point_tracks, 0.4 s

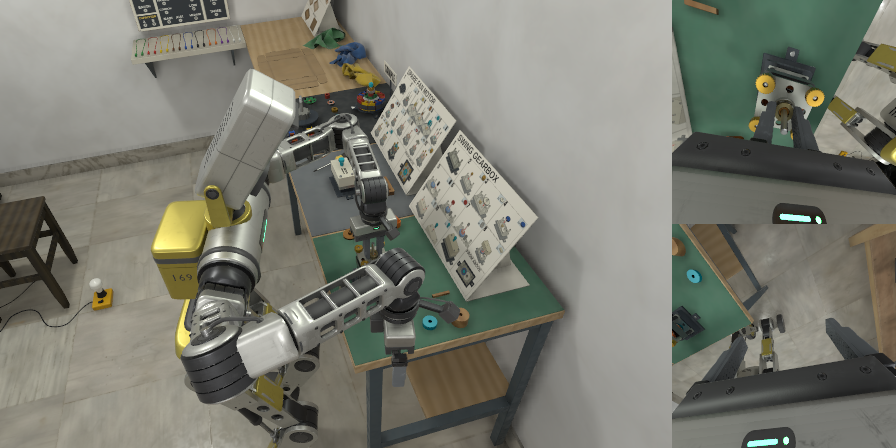R 107 229 878, 5 74 67, 0 67 -74, 110. L 99 74 1290, 5 74 67, -96 22 -18, 23. Base. Camera 1055, -5 -74 -67
0: (396.4, 308.2, 0.797)
1: (391.0, 320.0, 0.926)
2: (397.6, 382.3, 0.829)
10: (372.4, 217.0, 1.210)
11: (364.5, 252.8, 1.286)
12: (379.8, 249.0, 1.294)
base: (0.000, 0.000, 0.000)

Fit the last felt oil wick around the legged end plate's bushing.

0: (396.4, 308.1, 0.797)
1: (390.9, 320.0, 0.926)
2: (397.6, 382.2, 0.829)
10: (372.6, 218.0, 1.211)
11: (365.1, 253.6, 1.287)
12: (379.7, 249.9, 1.295)
